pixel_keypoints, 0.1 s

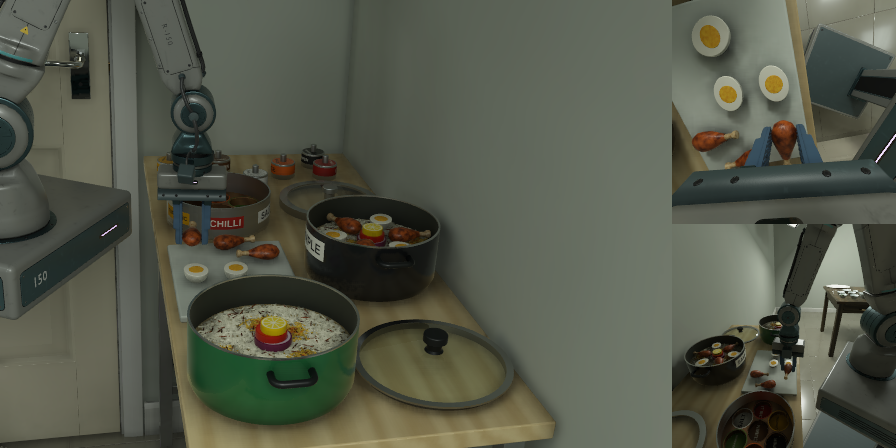R -244 20 1451, -7 92 40, -99 -1 -15, 32. Base. Camera 668, 7 -92 -39

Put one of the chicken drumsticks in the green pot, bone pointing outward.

R364400467376503469348504467
